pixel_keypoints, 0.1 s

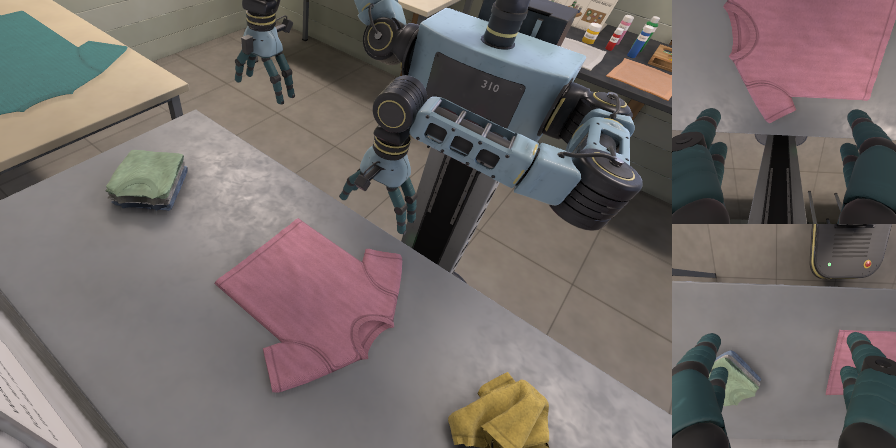R -166 -323 959, -8 67 74, 80 49 -35, 112, tips 19 -66 131, 19 66 131, -19 66 131, -19 -66 131. L 80 -36 795, -8 67 74, -80 -49 35, 112, tips 19 66 131, 19 -66 131, -19 -66 131, -19 66 131. Base. Camera 787, 9 -67 -74

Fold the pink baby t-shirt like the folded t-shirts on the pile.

R426213500408275500449307500 L552397500514447500570496500 B518462485
